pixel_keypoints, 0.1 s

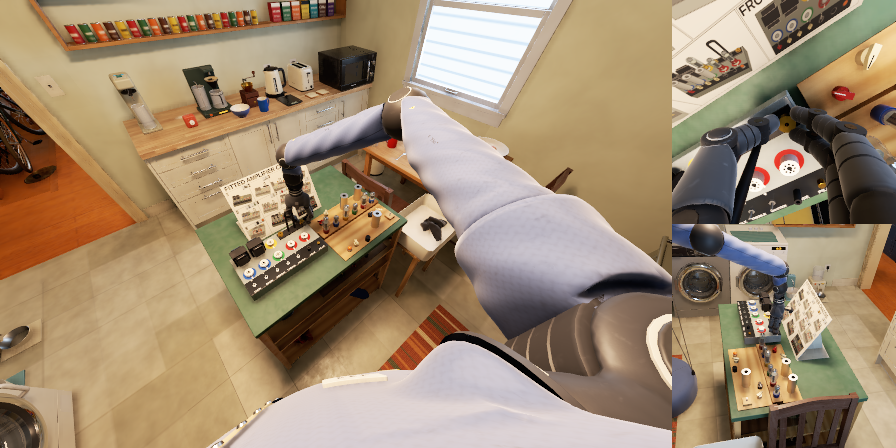R -170 -19 1081, 0 65 76, 100 -7 7, 12, tips 0 -17 177, 15 17 178, -15 18 178. Base. Head -17 49. Camera 1736, 1 -65 -76

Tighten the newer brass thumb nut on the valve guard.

R461466501463492503465493498t500510496i500492497m500492497 B500500500
